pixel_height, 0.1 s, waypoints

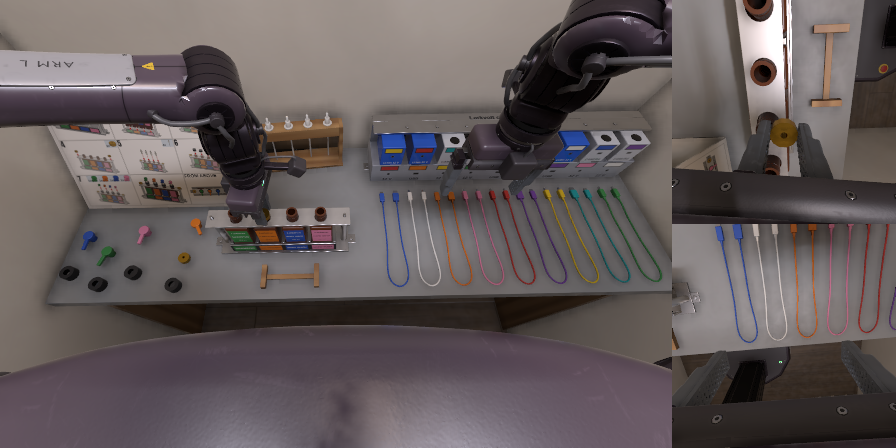R 247 410 297, 0 100 0, 100 0 1, 110. L -148 509 305, 0 100 0, -10 0 -99, 25. Base. Camera 678, 0 88 48, 100 0 0

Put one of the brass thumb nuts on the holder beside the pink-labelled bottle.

R480186268 L333200177501496500492 B500499500
